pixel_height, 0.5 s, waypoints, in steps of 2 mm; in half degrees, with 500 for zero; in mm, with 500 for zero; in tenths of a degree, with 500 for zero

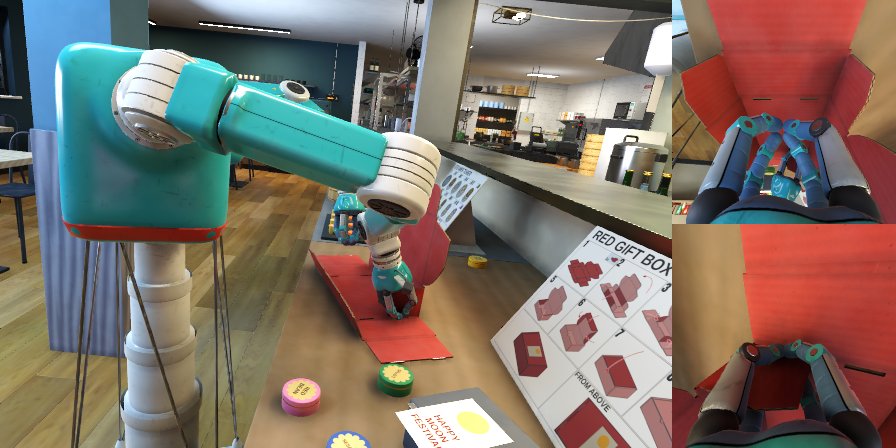R 181 405 820, 35 93 10, -83 26 50, 1, tips 0 -7 122, 7 0 121, 0 7 122, -7 0 122. L 70 330 1065, 11 93 -34, 50 25 83, 8, tips 0 8 121, 11 0 121, 0 -13 121, -8 0 121. Base. Camera 1180, 3 26 97, 100 -10 0

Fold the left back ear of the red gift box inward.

R397319378499500502499t500514491i478500485m500477484r523500485 L361238415470501497498t500503502i500500502m500501502r499500501 B500500500
